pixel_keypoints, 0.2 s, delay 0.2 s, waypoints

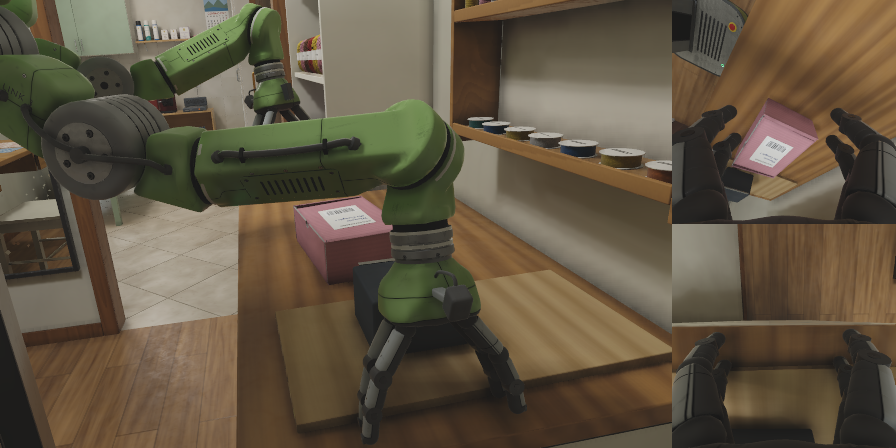R 100 180 487, 11 99 8, -98 12 -17, 126, tips 18 -74 146, 18 74 147, -18 69 149, -18 -75 146. L -98 -144 1015, 21 96 18, 67 -28 68, 105, tips 18 60 147, 18 -61 146, -18 -61 147, -18 61 147. Base. Camera 1193, -6 -94 -32

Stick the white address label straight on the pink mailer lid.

R580585490660747486518781497t500500500i500499499m500514494r500501500 L438307501472386499430403504t500500500i500500501m500500500r500500500 B500500500
